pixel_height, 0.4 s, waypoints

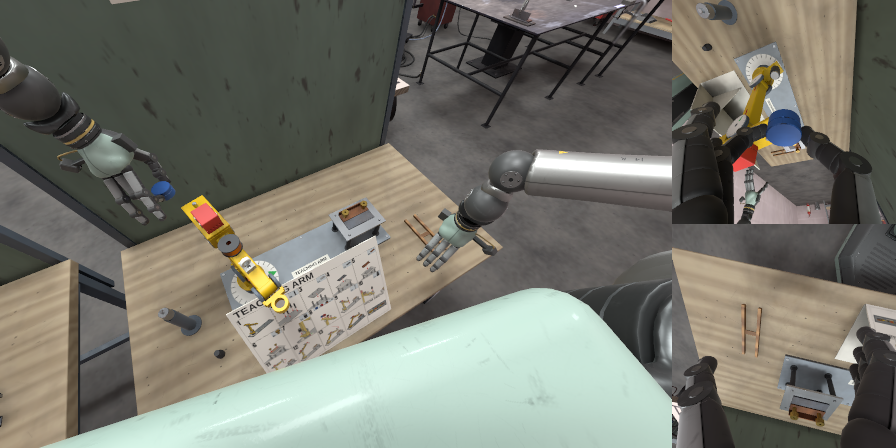R 313 620 354, 3 99 17, -70 14 -70, 126, tips 0 -86 138, 23 85 140, 0 85 140, -23 84 140. L -396 412 377, 28 96 7, -12 -4 99, 32, tips 0 25 144, 23 -78 145, 0 -24 146, -23 -82 144. Base. Camera 835, 0 83 56, 100 0 0

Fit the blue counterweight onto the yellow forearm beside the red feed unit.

R443242216500500500500t500500500i500500500m500500500r500501500 L173179459496533502485t500473489i500500500m500542478r500500500 B500500500
